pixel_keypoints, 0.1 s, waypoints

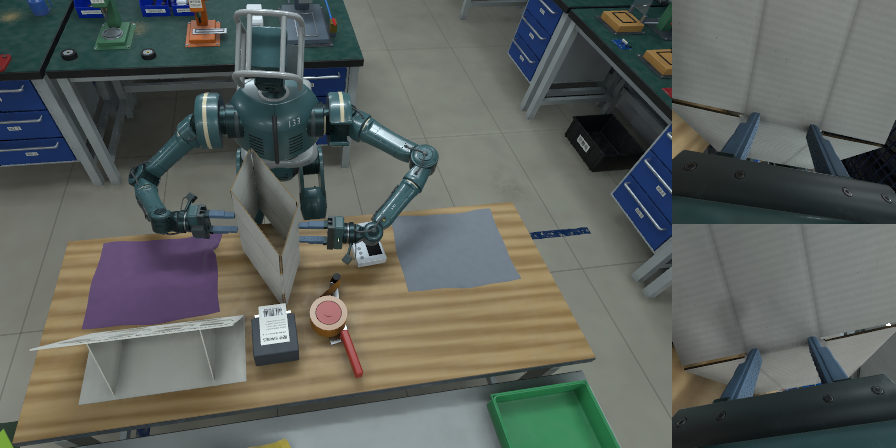R -313 -4 1283, 100 2 6, 6 -61 -79, 60. L -99 25 1271, -100 -2 -4, 5 -61 -79, 60. Base. Camera 1167, 5 -61 -79

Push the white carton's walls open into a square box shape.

R357495500399508500395484500 L505511501465497498465522504 B500500500
